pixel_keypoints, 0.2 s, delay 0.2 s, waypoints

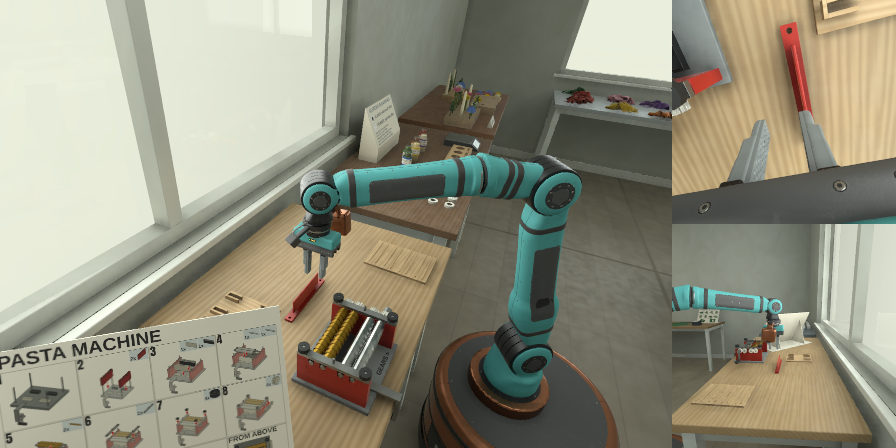R -54 120 992, -7 86 51, -90 -27 34, 31. Base. Camera 740, 6 -85 -53

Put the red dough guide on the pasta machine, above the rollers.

R471523529479583529462574529 B500500500
